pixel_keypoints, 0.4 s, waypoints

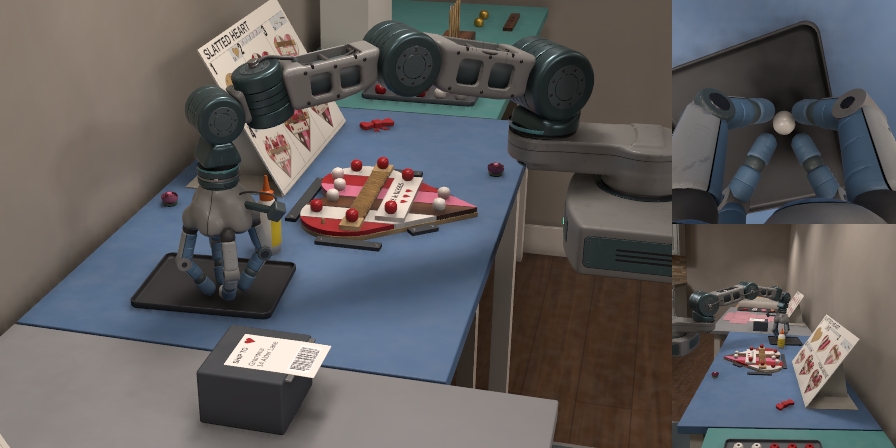R -164 86 1638, 2 91 41, -96 12 -24, 30, tips 0 -25 157, 24 0 157, 0 24 157, -24 0 157. Base. Camera 783, -1 -91 -41

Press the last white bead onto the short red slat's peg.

R385480501404587501375593502t500503500i496500500m500497500r504500500 B500500500
